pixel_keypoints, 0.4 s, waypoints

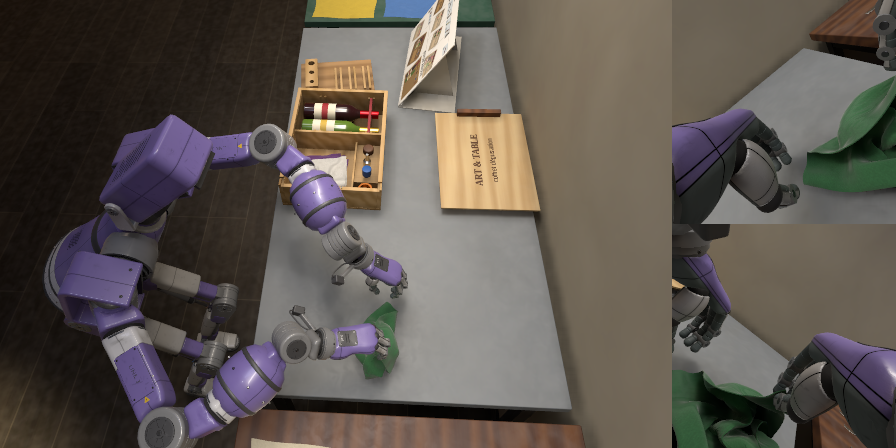R 90 276 1129, 47 45 76, 87 -36 -32, 0, tips 17 44 122, 22 56 125, 4 54 124, -12 51 122. L 124 171 1258, 5 56 83, -99 -10 13, 26, tips 15 -27 124, 21 -68 125, 4 -68 125, -13 -69 122. Base. Camera 1202, -4 -56 -83

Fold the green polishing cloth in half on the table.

R522657493540683493548679493t501514494i499489496m500496498r500500500 L550577510539609510558612509t500502500i500500500m500500500r500500500
